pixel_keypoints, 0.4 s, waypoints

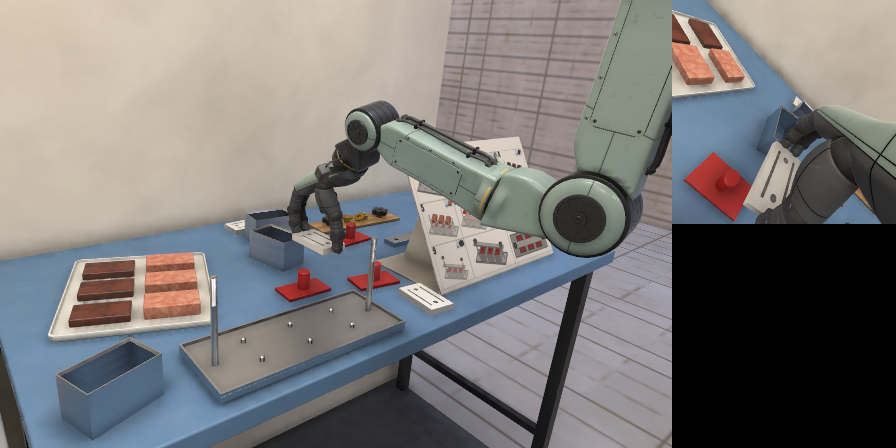R -34 21 968, 1 91 42, -66 -30 69, 89, tips 20 2 149, 31 111 150, 8 111 150, -14 52 67. Base. Camera 448, 6 -94 -33

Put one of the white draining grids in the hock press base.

R467481345487597351453564354t500516501i500491501m500491500r500499500 B500500500
